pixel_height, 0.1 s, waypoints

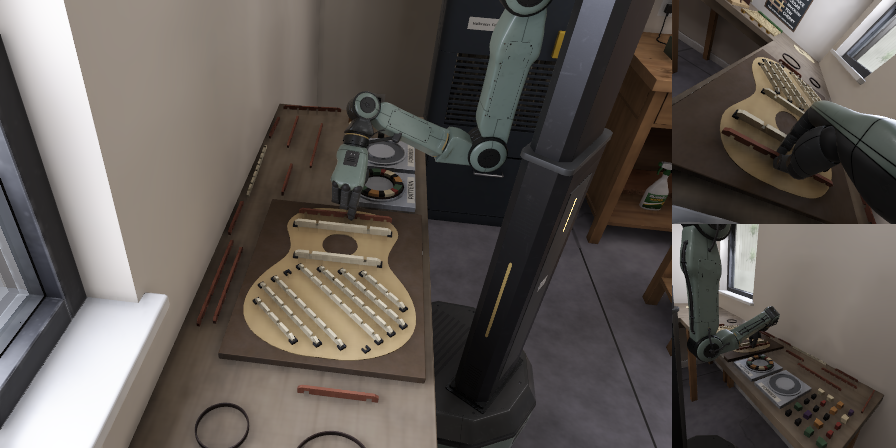R 82 820 1105, -2 100 -6, -24 -6 -97, 0, tips 20 47 149, 22 67 151, 8 54 76, -13 51 67. Base. Camera 865, 3 61 79, 100 -5 0

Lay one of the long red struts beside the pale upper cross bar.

R350211045500500500500t501509497i501491497m500499500r500499500 B500500500
